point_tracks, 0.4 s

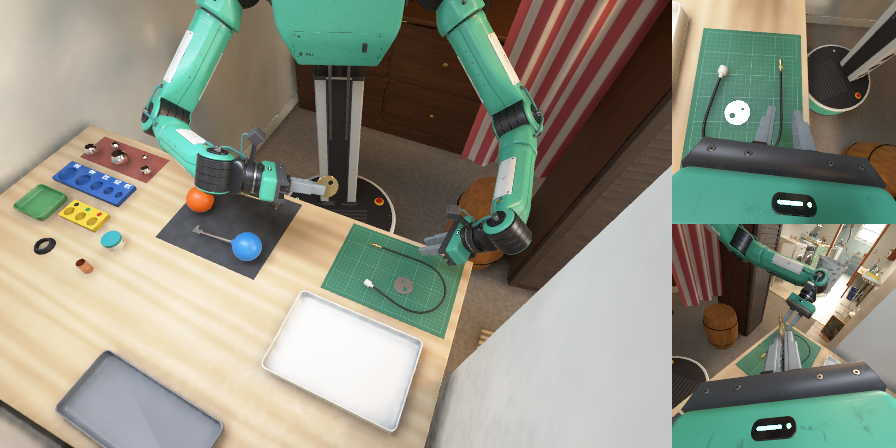R -36 -74 757, 95 13 27, 19 45 -87, 3. L 226 55 893, -56 19 81, 53 -67 52, 24. Base. Camera 842, 0 -58 -81
0: (260.0, 178.1, 0.725)
1: (317.1, 185.7, 0.767)
2: (318.6, 189.7, 0.747)
10: (468.2, 237.6, 0.797)
11: (429.9, 239.1, 0.905)
12: (423.0, 251.5, 0.882)
base: (0.000, 0.000, 0.000)

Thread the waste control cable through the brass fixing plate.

0: (259.7, 170.6, 0.709)
1: (317.5, 189.4, 0.737)
2: (315.9, 195.5, 0.722)
10: (471.5, 240.7, 0.801)
11: (432.5, 241.4, 0.908)
12: (426.4, 254.6, 0.886)
